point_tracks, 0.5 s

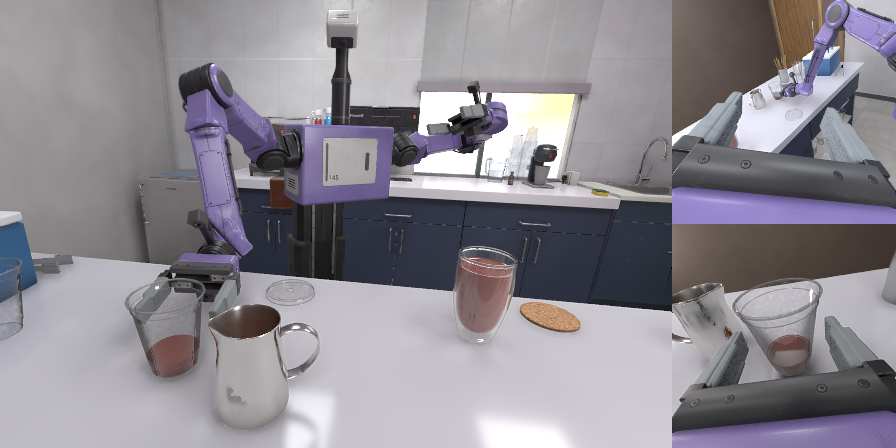R -219 124 461, -3 42 -91, -100 -4 2, 92. L 283 -261 836, -81 21 -55, -53 15 83, 94. Camera 1259, 3 -96 -28
0: (211.1, 265.1, 0.570)
1: (218.6, 313.0, 0.460)
2: (139.5, 309.6, 0.463)
10: (473.5, 118.6, 0.903)
11: (429.1, 129.1, 0.884)
12: (465.8, 110.4, 0.789)

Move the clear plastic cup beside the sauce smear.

0: (204.1, 274.6, 0.544)
1: (210.5, 327.8, 0.434)
2: (126.6, 324.2, 0.437)
10: (473.5, 118.6, 0.903)
11: (429.1, 129.1, 0.884)
12: (465.7, 110.4, 0.789)
